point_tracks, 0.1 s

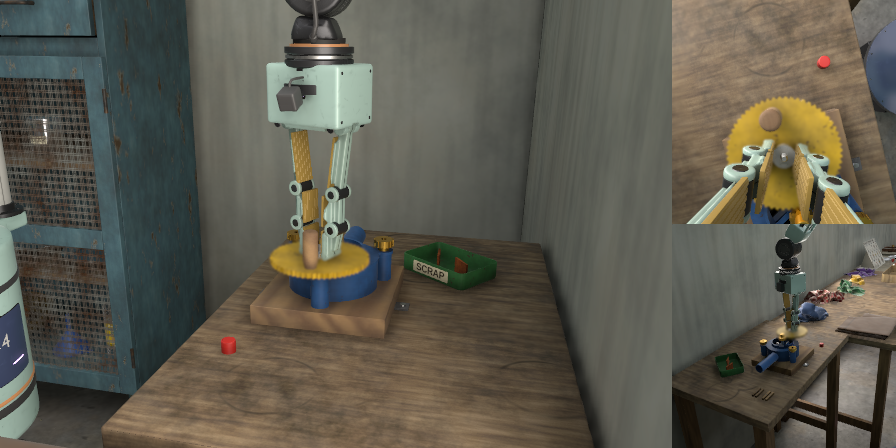R -23 21 851, 0 95 30, -81 -18 56, 25. Base. Camera 407, 1 -95 -30
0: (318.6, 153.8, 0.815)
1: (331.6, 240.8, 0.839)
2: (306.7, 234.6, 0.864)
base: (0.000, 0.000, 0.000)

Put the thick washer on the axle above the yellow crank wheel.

0: (318.7, 155.2, 0.816)
1: (337.1, 243.5, 0.834)
2: (301.4, 234.6, 0.870)
